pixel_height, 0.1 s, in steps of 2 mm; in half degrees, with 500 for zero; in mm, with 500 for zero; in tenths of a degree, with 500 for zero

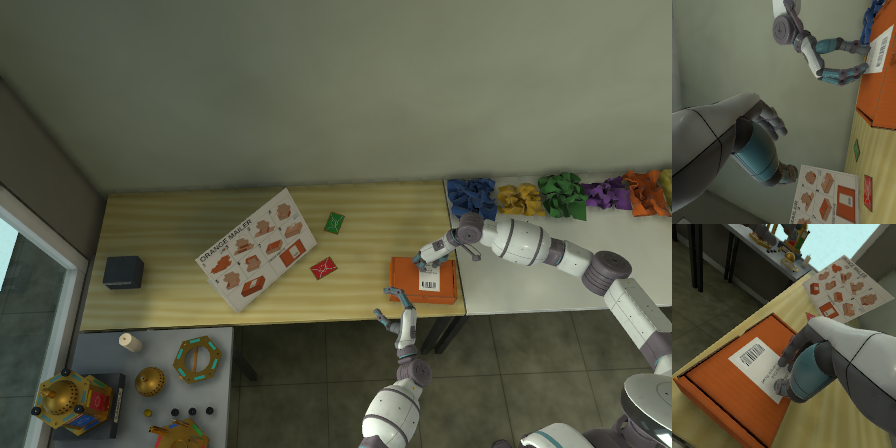R 330 1680 722, 0 100 -2, -99 0 -17, 23, tips 21 36 153, 30 80 154, 6 80 154. L 142 1550 533, -66 29 70, -46 58 -67, 60, tips 21 -18 153, 30 -98 155, 6 -98 155. Base. Camera 2578, -1 88 47, 100 1 0

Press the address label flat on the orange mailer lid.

R429264449500501500506t498495500i500503500m500504500 L383302514500500500501t500500500i500501500m500501500 B500500500
